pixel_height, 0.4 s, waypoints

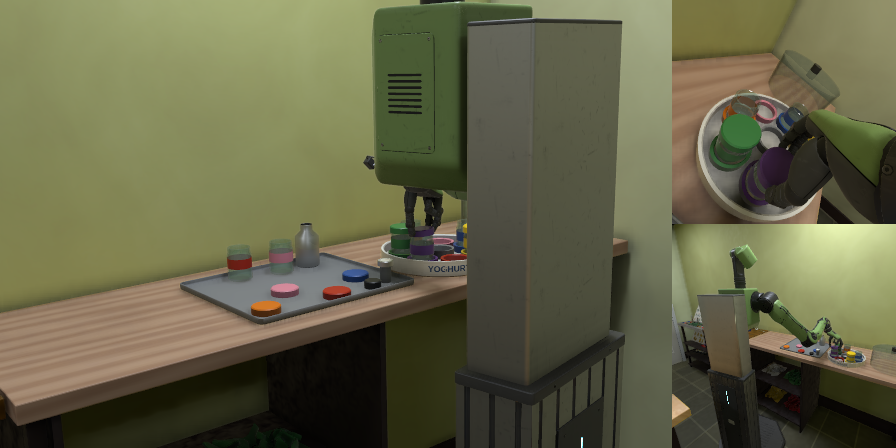R 186 394 1798, 0 100 1, 69 0 72, 52, tips 16 13 125, 24 81 125, 6 80 125, -10 43 55. Base. Camera 496, -1 21 98, 100 3 0

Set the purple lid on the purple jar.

R421228100500499500488t500499500i500501501m500500500r500500500 B500500500
